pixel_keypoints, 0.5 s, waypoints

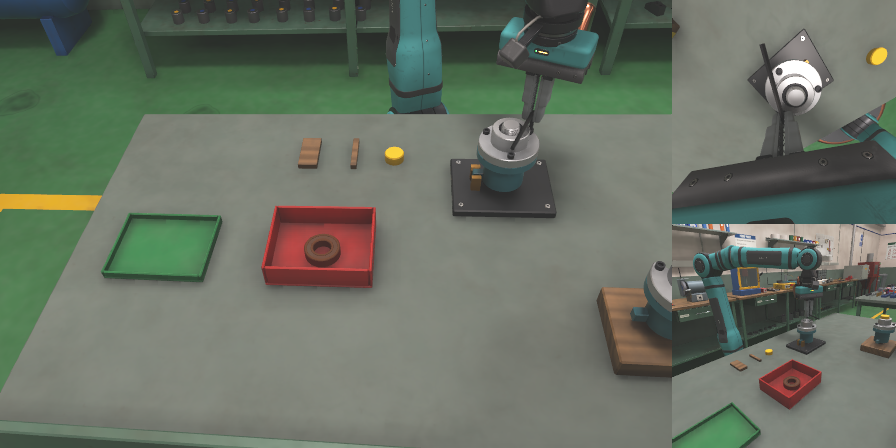R 277 -159 836, 8 67 74, -86 -33 39, 4. Camera 662, -7 -68 -73

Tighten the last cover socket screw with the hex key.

R710219505702336506688331503
